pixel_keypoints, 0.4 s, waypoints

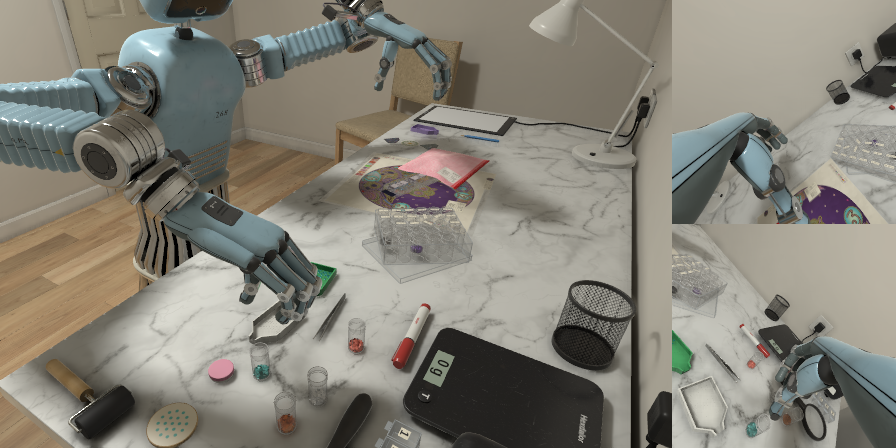R -88 95 553, -8 86 50, 98 16 -13, 39, tips 16 62 127, 25 117 127, 6 117 127, -11 118 123, -27 120 106. L 150 -283 895, -1 86 50, -86 -27 44, 108, tips 16 -23 126, 25 -155 127, 6 -155 127, -11 -156 122, -28 -156 103. Camera 483, 1 -86 -51

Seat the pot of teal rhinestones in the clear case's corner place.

R417539503398646505440659506t500499501i500500500m500500500r500500500l500500500 L576202500543291500600302500
